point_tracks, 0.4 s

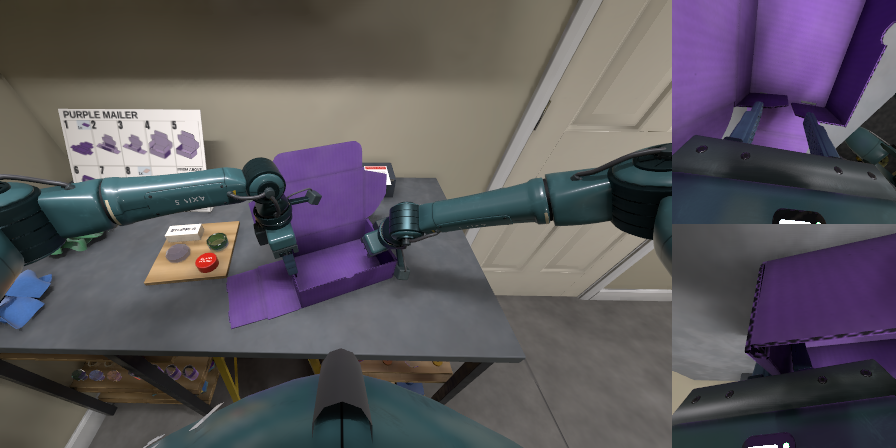R 108 63 664, -11 32 94, -92 32 -22, 18. L -106 76 566, 7 71 70, 34 64 -69, 58. Base. Head 1 43. Camera 519, 0 -73 -68
0: (390.3, 234.4, 0.551)
1: (382.3, 244.5, 0.669)
2: (369.4, 249.4, 0.660)
10: (275.2, 218.2, 0.482)
11: (291.7, 270.4, 0.539)
12: (284.5, 244.9, 0.592)
base: (0.000, 0.000, 0.000)
head: (0.017, 0.750)

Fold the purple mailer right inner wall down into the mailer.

0: (391.9, 237.9, 0.560)
1: (383.8, 246.5, 0.678)
2: (371.5, 251.3, 0.670)
10: (275.8, 223.9, 0.498)
11: (291.3, 275.2, 0.552)
12: (283.9, 249.6, 0.608)
head: (0.015, 0.747)
